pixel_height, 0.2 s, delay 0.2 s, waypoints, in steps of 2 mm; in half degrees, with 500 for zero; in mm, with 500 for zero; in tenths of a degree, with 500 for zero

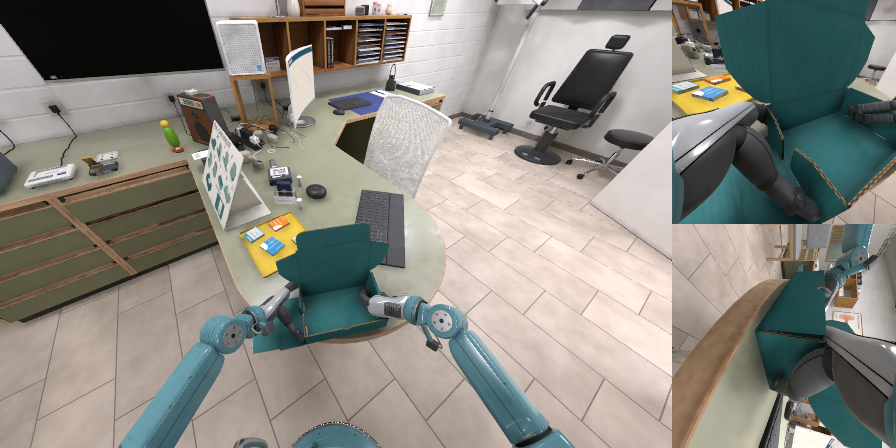R 109 606 327, -12 64 76, -99 -8 -8, 10, tips 13 35 123, 20 60 124, 4 61 124. L -84 608 280, 70 71 1, 2 0 -100, 96, tips 15 23 116, 20 -119 115, 4 -120 116. Base. Camera 1376, 0 70 72, 100 0 0

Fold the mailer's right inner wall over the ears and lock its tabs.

R372294385502499501490t505524490i500487496m500490497 L305310383500500500500t501499501i501503501m500501501 B500500500
